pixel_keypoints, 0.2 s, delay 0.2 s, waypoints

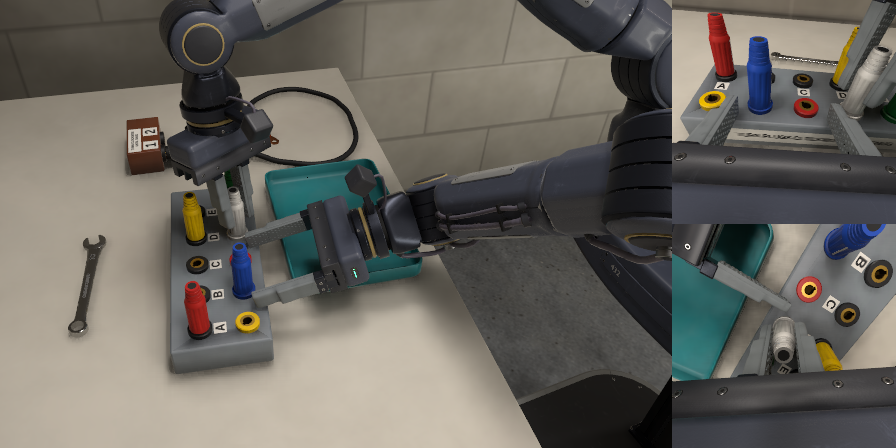R -125 -15 778, 9 82 57, -68 47 -57, 21. L -91 50 744, -95 30 3, -18 -65 74, 90. Camera 585, 2 -75 -66

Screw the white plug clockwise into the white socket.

R390351510407483490391484516 L519522504422524507430620507
